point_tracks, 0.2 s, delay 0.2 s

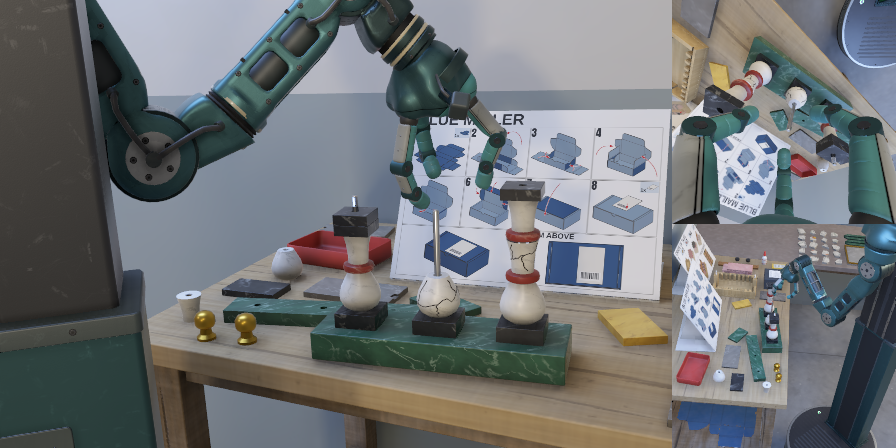R 126 -51 885, 22 86 47, -94 5 35, 67, tips 0 -42 152, 36 21 152, -36 21 152. Base. Camera 428, -6 -97 -25
0: (427.6, 81.0, 0.829)
1: (482.2, 176.3, 0.870)
2: (407.9, 181.5, 0.900)
3: (0.000, -0.042, 0.152)
4: (0.036, 0.021, 0.152)
5: (-0.036, 0.021, 0.152)
base: (0.000, 0.000, 0.000)

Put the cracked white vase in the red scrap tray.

0: (401.8, 148.6, 0.835)
1: (459.1, 222.1, 0.902)
2: (387.5, 240.6, 0.911)
4: (0.037, 0.021, 0.152)
5: (-0.035, 0.021, 0.152)
